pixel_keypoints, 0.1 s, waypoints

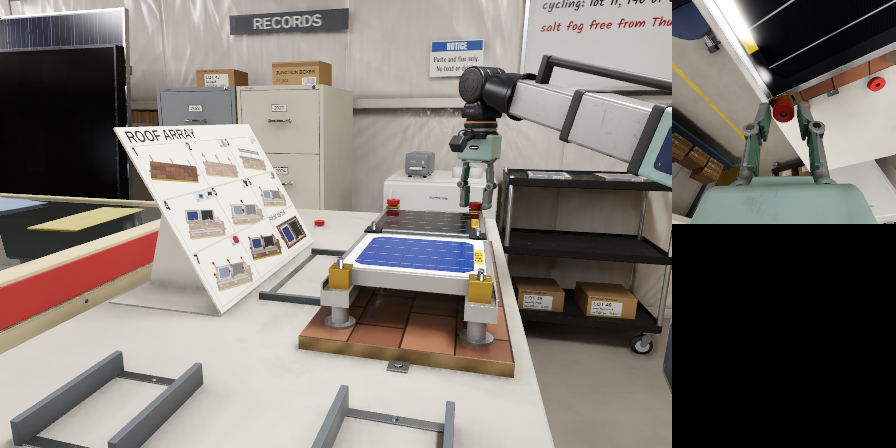R 286 -47 958, 0 98 22, -77 -14 62, 34. Base. Camera 1157, 0 -98 -22

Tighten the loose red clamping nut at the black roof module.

R642376500651464511624463490
